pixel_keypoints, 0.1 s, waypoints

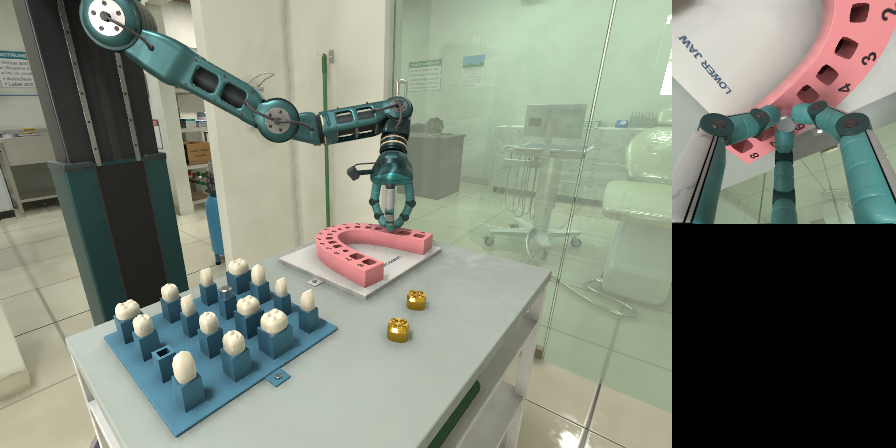R 126 -4 803, 3 95 32, 24 -32 92, 14, tips 0 -14 152, 15 9 153, -13 8 153. Base. Camera 321, -2 -95 -32

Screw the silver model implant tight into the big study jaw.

R556417500557499496552492505t500497500i503502500m497502500 B500500500
